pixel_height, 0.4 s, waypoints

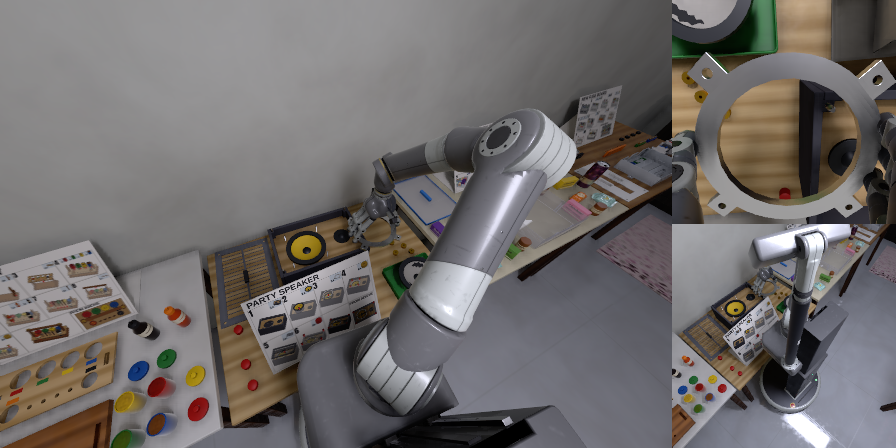R 154 738 597, -2 100 -1, -95 -2 -30, 152, tips 0 -94 175, 30 95 176, 0 102 171, -30 95 176. Base. Camera 940, 0 77 64, 100 0 0

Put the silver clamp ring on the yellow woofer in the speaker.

R350224202501497500500t500515506i500492503m500495503r500491503
